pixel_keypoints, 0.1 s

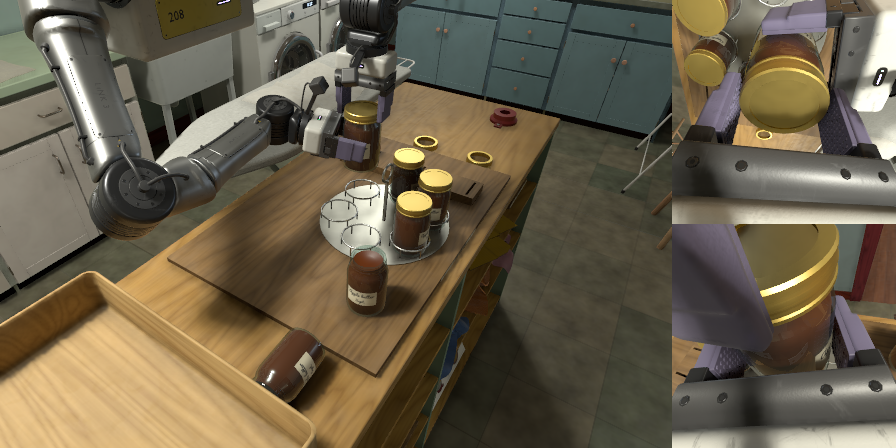R 49 -158 882, 97 24 -5, -20 61 -77, 71. L 50 -211 842, -1 78 62, -88 -30 37, 69. Base. Camera 658, 0 -78 -62

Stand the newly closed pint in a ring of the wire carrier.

R463355496527356507521395492 L530226500508319498546333501
